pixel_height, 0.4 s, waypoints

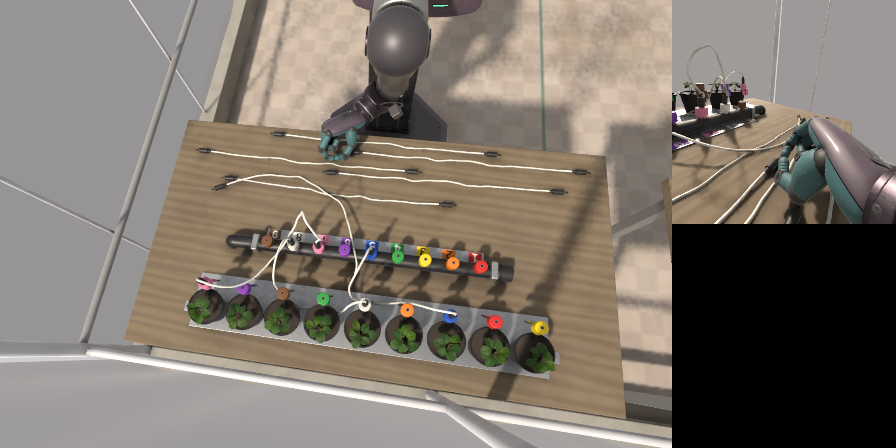R -71 880 459, -28 72 -64, -89 -44 -10, 0, tips 18 38 106, 20 50 107, 7 44 66, -10 42 59, -22 40 53. Base. Camera 909, -7 95 32, 100 7 0

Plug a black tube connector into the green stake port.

R331160066500501500508t500491502i498515501m500498506r500499507l501498505 B500500500
